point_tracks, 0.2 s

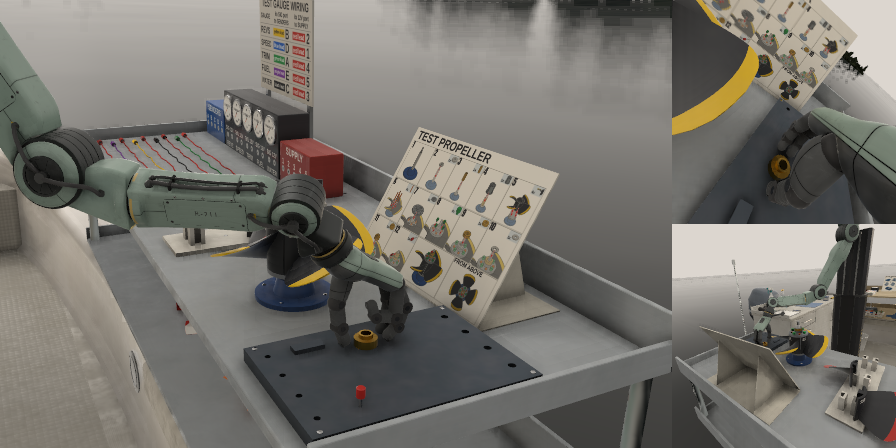R 46 169 1156, -1 94 33, 90 -13 42, 52, tips 19 20 148, 31 91 150, 8 92 150, -14 48 80. Base. Camera 1466, 1 -94 -33
0: (366.3, 259.8, 1.116)
1: (343.7, 334.8, 1.141)
2: (384.0, 325.9, 1.171)
3: (0.019, 0.020, 0.148)
4: (0.031, 0.091, 0.150)
5: (0.008, 0.092, 0.150)
6: (-0.014, 0.048, 0.080)
base: (0.000, 0.000, 0.000)

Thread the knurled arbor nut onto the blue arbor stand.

0: (366.2, 261.2, 1.117)
1: (343.9, 336.1, 1.142)
2: (384.0, 327.2, 1.172)
6: (-0.013, 0.048, 0.080)
